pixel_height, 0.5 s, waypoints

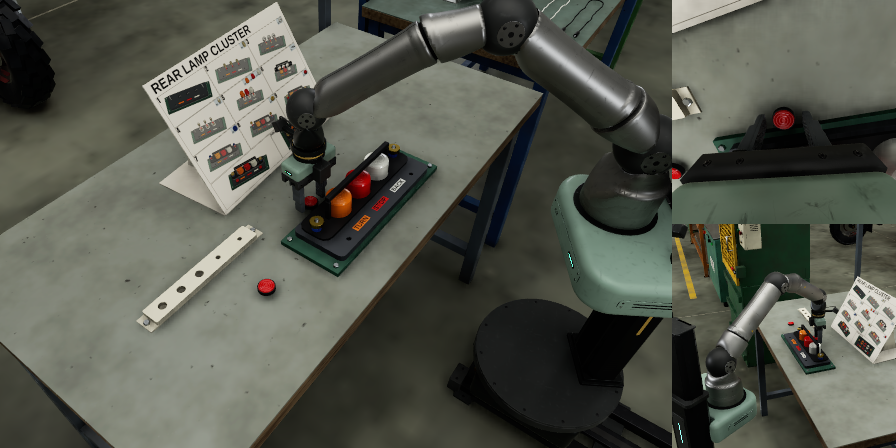R -50 787 822, 0 100 0, 67 0 75, 52. Base. Camera 810, 0 73 69, 100 -1 0

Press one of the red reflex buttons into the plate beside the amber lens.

R309198021500500500471 B500500500
